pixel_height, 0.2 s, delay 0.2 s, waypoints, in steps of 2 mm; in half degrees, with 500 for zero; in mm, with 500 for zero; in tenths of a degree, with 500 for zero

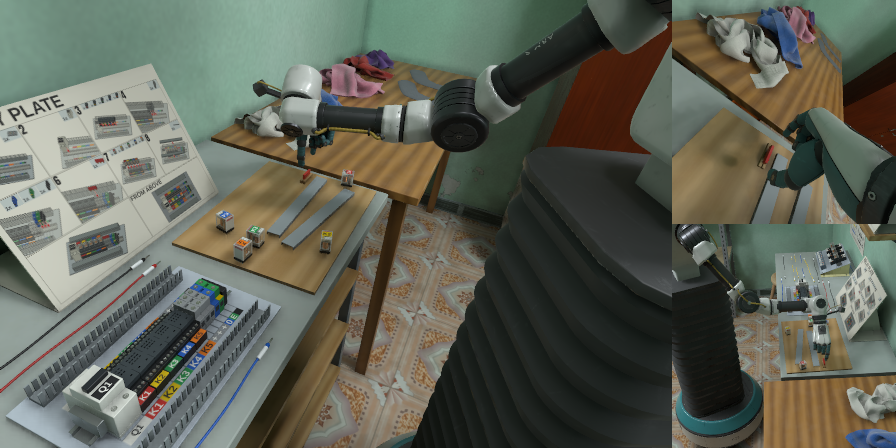R -17 466 942, 0 100 0, 33 0 94, 38, tips 15 10 124, 15 83 125, 6 43 75, -10 40 66, -21 39 60. Base. Camera 1322, 6 57 82, 99 -11 0

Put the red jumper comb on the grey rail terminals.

R305155428500500500501t500500500i500500500m500500500r500500500l500500500 B500501501
